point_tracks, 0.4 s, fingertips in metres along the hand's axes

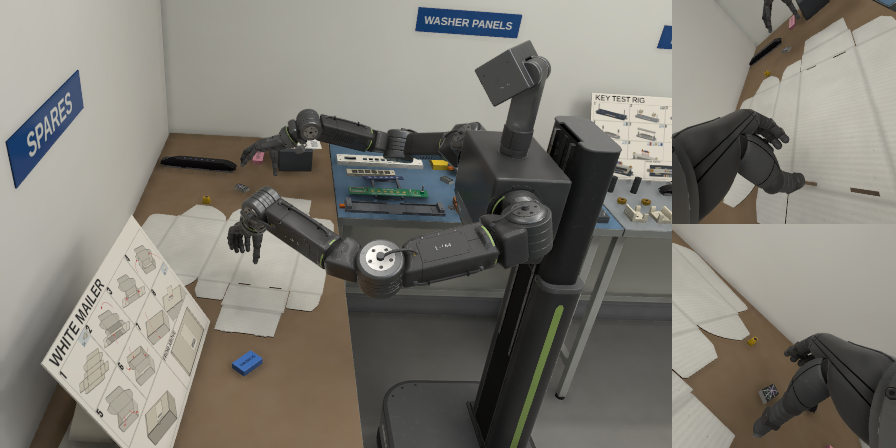R -227 -166 1824, -33 79 52, -94 -28 -18, 81, tips 13 -10 103, 18 89 104, 3 90 105, -11 90 102, -24 88 86. L -205 71 1477, -6 87 48, 50 45 -74, 43, tips 13 -12 104, 18 -67 106, 3 -67 105, -11 -68 102, -23 -70 92. Base. Camera 1709, 8 -86 -51
0: (269.7, 132.0, 1.762)
1: (274.7, 172.1, 1.833)
2: (241.9, 161.9, 1.815)
3 thumb: (0.013, -0.010, 0.103)
4 index: (0.018, 0.089, 0.104)
5 middle: (0.003, 0.090, 0.105)
6 ring: (-0.011, 0.090, 0.102)
7 little: (-0.024, 0.088, 0.086)
10: (249.3, 208.2, 1.419)
11: (254.7, 259.0, 1.453)
12: (244.4, 246.3, 1.500)
13 thumb: (0.013, -0.012, 0.104)
14 index: (0.018, -0.067, 0.106)
15 middle: (0.003, -0.067, 0.105)
16 ring: (-0.011, -0.068, 0.102)
17 little: (-0.023, -0.070, 0.092)
base: (0.000, 0.000, 0.000)

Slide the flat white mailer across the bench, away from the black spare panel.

0: (273.4, 123.8, 1.755)
1: (285.3, 165.4, 1.812)
2: (251.1, 162.0, 1.789)
10: (249.2, 208.3, 1.418)
11: (254.6, 259.1, 1.453)
12: (244.2, 246.3, 1.500)
13 thumb: (0.013, -0.011, 0.104)
14 index: (0.018, -0.068, 0.106)
17 little: (-0.023, -0.069, 0.092)
